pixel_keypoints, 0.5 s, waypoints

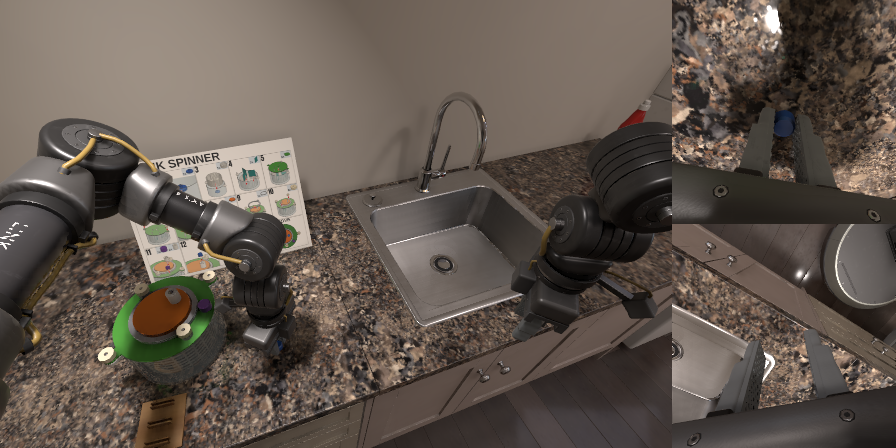R 297 155 509, 0 72 69, -45 62 -65, 35. L -123 249 666, 0 72 69, 36 -65 67, 18. Base. Camera 676, 0 -72 -69

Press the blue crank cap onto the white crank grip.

R720575498685621502683667496 L333534379359592386352605402 B500500500
